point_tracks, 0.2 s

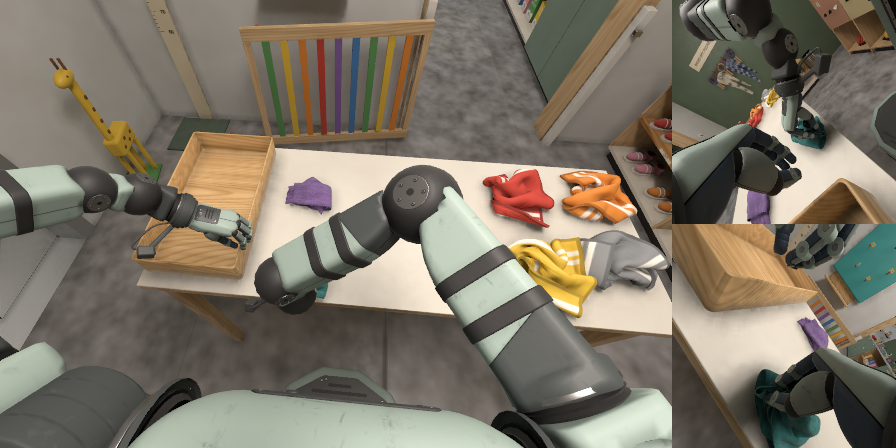R -88 125 695, -1 53 85, -8 -85 53, 2, tips 12 29 105, 17 42 106, 3 44 107, -10 39 102. L -205 43 631, 18 51 84, -98 8 16, 6, tips 13 -30 104, 18 -48 105, 3 -49 106, -11 -49 102. Base. Head 5 58. Camera 686, 0 -53 -85
0: (290.4, 254.0, 0.593)
1: (296.7, 281.5, 0.689)
2: (296.6, 272.6, 0.701)
3: (0.012, 0.029, 0.105)
4: (0.017, 0.042, 0.106)
5: (0.003, 0.044, 0.107)
6: (-0.010, 0.039, 0.102)
10: (206.5, 212.6, 0.530)
11: (231.6, 243.8, 0.633)
12: (243.0, 242.9, 0.629)
13: (0.013, -0.030, 0.104)
14: (0.018, -0.048, 0.105)
15: (0.003, -0.049, 0.106)
16: (-0.011, -0.049, 0.102)
base: (0.000, 0.000, 0.000)
head: (0.089, 1.014)

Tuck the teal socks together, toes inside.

0: (290.5, 254.0, 0.593)
1: (296.8, 287.7, 0.682)
2: (296.5, 266.8, 0.709)
3: (0.012, 0.011, 0.105)
4: (0.017, 0.069, 0.107)
5: (0.003, 0.066, 0.107)
6: (-0.011, 0.066, 0.103)
10: (206.4, 212.7, 0.530)
11: (231.5, 243.8, 0.633)
12: (243.0, 242.9, 0.629)
14: (0.018, -0.049, 0.105)
15: (0.003, -0.049, 0.105)
